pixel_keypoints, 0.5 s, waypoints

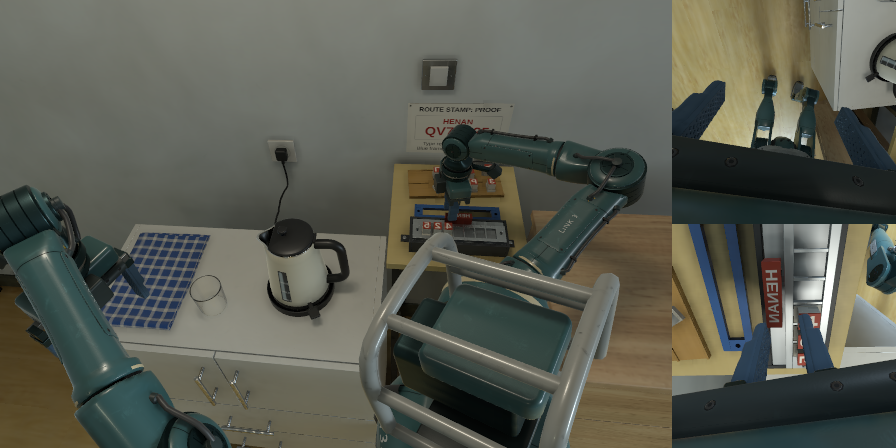R 282 -34 1134, 9 67 74, 7 74 -67, 30. L -313 137 635, 8 67 74, 47 -68 56, 110. Base. Camera 934, -8 -67 -74

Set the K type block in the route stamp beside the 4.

R619373577605423564623432578 L229568501307593501236705500 B500500500
